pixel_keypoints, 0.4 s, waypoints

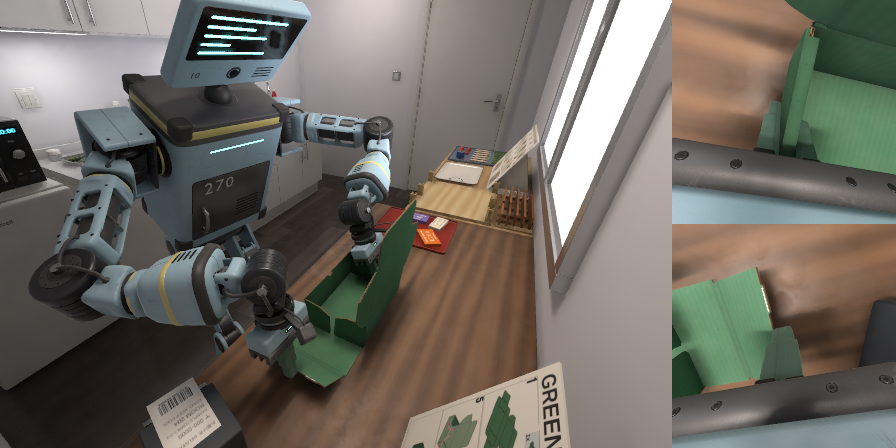R -88 275 573, 13 91 38, -51 39 -76, 0. L 127 154 876, 36 89 27, -51 43 -74, 9. Base. Camera 586, 0 -87 -49

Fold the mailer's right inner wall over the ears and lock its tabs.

R435681517453744517446757517 L529528504541584509544578501 B500500500
